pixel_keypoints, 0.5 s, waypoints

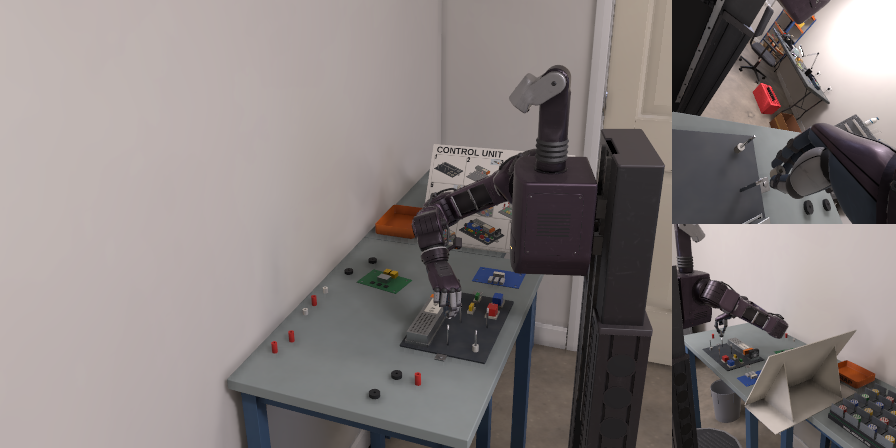R 258 201 1702, 0 95 31, 33 29 -90, 6, tips 12 30 105, 20 48 106, 5 49 105, -8 36 47, -18 35 43. Base. Camera 992, -5 -91 -41

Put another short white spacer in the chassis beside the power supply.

R613561502609632500613636504t503511497i499494498m500496499r500499501l500500500 B500500500
